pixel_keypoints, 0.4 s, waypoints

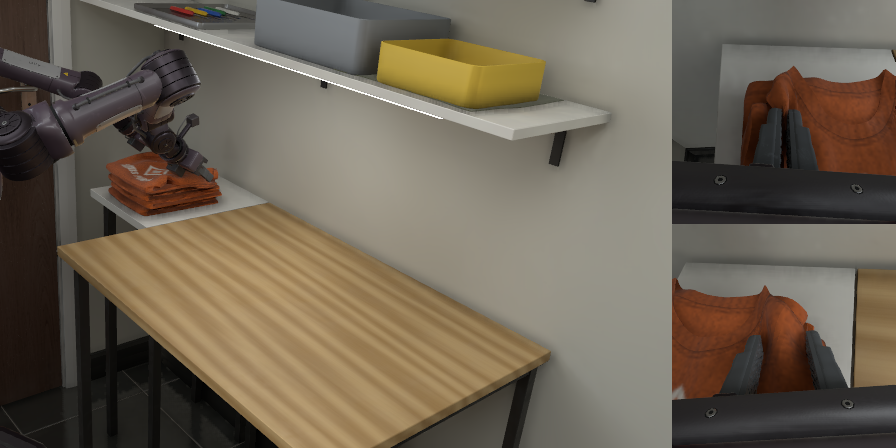R -347 -130 1929, 33 36 87, 82 35 -46, 37. L -451 -191 2030, 59 50 63, 57 30 -77, 5. Base. Camera 722, 10 -92 -37

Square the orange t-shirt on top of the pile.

R344394498358419500378431497 L301356500335396502334393499 B500500500
